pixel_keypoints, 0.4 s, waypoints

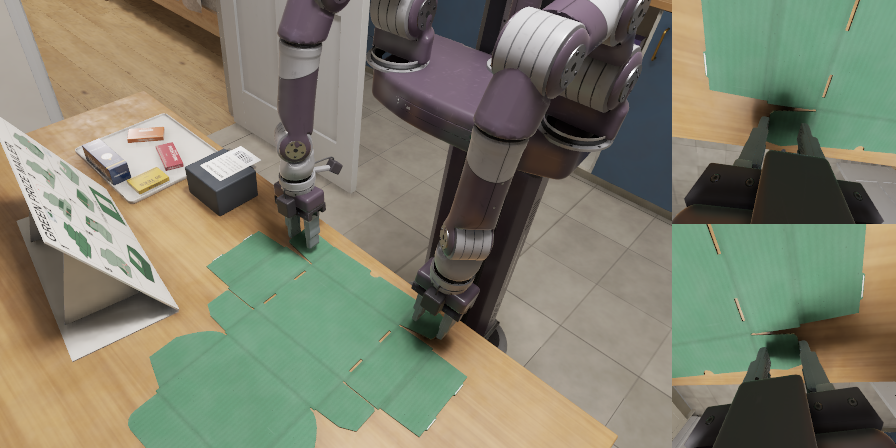R -67 23 1095, 4 78 63, -74 -40 54, 43. L 170 172 943, -10 68 72, -74 -53 40, 43. Base. Camera 1617, 3 -73 -68

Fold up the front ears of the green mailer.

R471427460490513457469498458 L603545482569588486593620492 B500500500
